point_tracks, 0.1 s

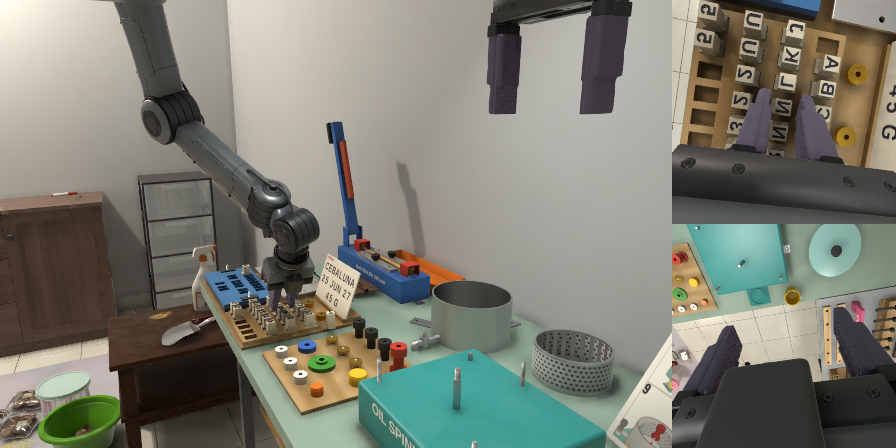R 190 -112 439, 2 97 23, 43 20 -88, 94. L -116 166 1033, -20 74 64, 90 -12 41, 27. Base. Camera 455, -2 -97 -23
0: (555.4, -45.7, 0.411)
1: (498.6, 101.0, 0.489)
2: (601.6, 97.8, 0.388)
10: (288.7, 261.9, 0.956)
11: (291.3, 298.6, 1.042)
12: (270.4, 302.6, 1.023)
base: (0.000, 0.000, 0.000)

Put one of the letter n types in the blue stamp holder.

0: (555.6, -45.9, 0.411)
1: (498.7, 100.9, 0.489)
2: (601.8, 97.7, 0.388)
10: (288.9, 266.2, 0.958)
11: (291.6, 302.5, 1.045)
12: (270.8, 306.5, 1.025)
